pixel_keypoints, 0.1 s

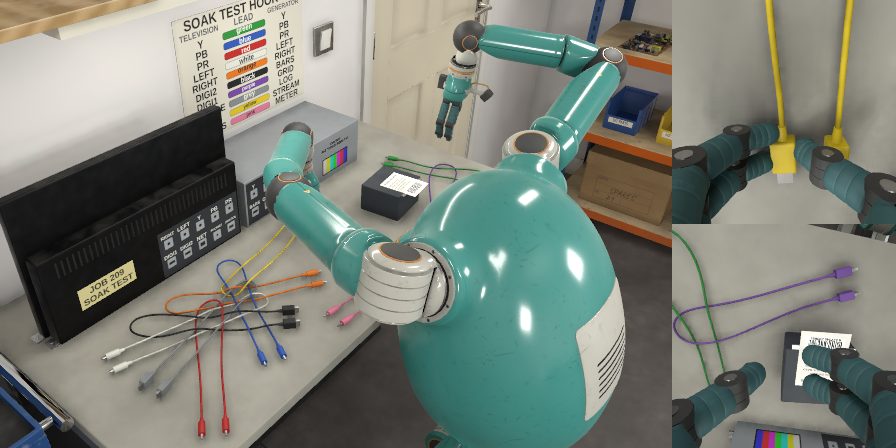R 271 -228 1574, -10 78 61, -42 52 -74, 25, tips 0 -22 145, 12 21 147, -12 21 147. L -77 -16 1621, 5 77 63, -87 -28 41, 10, tips 0 15 145, 12 -11 145, -12 -14 146. Base. Camera 1785, 1 -82 -57

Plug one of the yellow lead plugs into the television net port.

R620291500612352502607365499t500499500i500501500m500501500 L466427498465484496473488499t500485494i500507497m500511496 B500500500
